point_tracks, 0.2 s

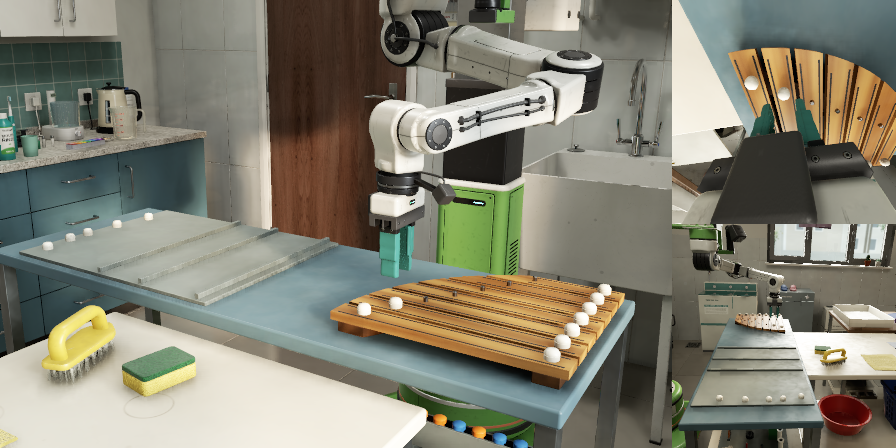R 97 66 1139, 0 96 27, 55 -22 81, 33. Base. Camera 470, 0 -96 -27
0: (397.1, 191.4, 1.107)
1: (387.3, 268.9, 1.118)
2: (403.0, 260.0, 1.160)
base: (0.000, 0.000, 0.000)

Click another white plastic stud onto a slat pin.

0: (397.3, 186.0, 1.104)
1: (387.5, 263.7, 1.115)
2: (403.2, 255.0, 1.158)
